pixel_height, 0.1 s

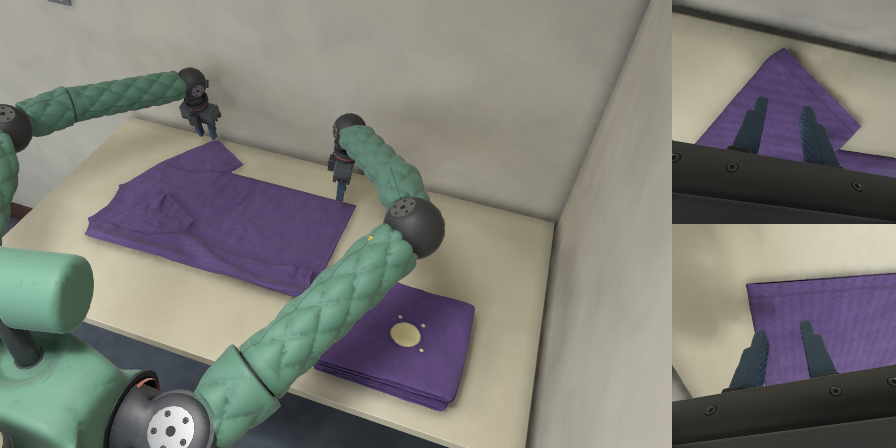R 46 1116 1247, -7 100 -4, -17 -5 -98, 34. L -372 1116 1507, 8 98 19, 93 0 -36, 34. Base. Camera 1192, 2 71 71, 100 -3 0

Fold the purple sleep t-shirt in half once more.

R342190076503512495500 L209132075505498498500 B500500500
